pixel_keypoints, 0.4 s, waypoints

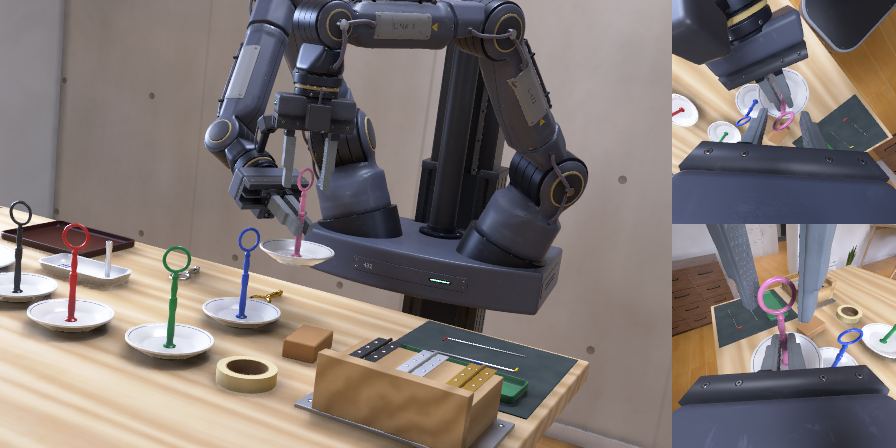R -52 3 1346, 52 59 -62, -78 3 -63, 9. L -43 -63 1334, -12 97 21, 97 7 22, 45. Camera 1223, 12 -97 -21

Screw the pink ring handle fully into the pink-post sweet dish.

R426432500470501498458502502 L479309500479430516459436483
